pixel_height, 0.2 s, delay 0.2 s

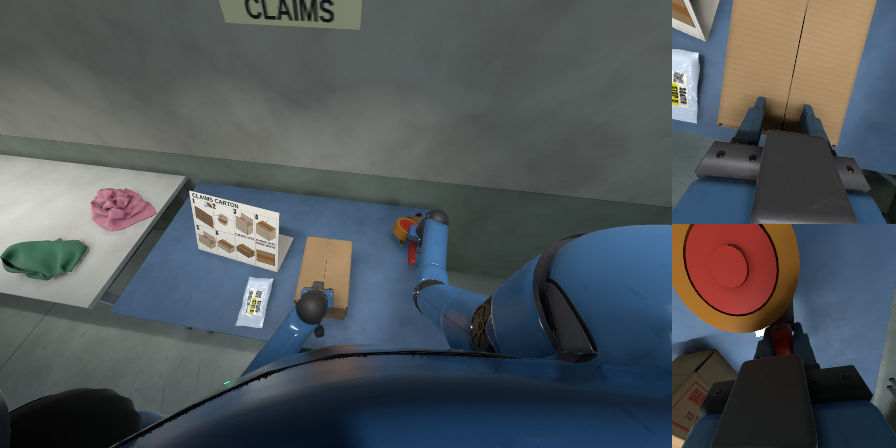R 326 870 474, -14 99 8, 95 15 -27, 26. L -53 770 238, 3 89 45, 100 0 -8, 52. Base. Head -12 56. Camera 980, 0 83 56, 100 0 0

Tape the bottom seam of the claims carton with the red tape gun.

R392233177471533533474 L319292199499500500501
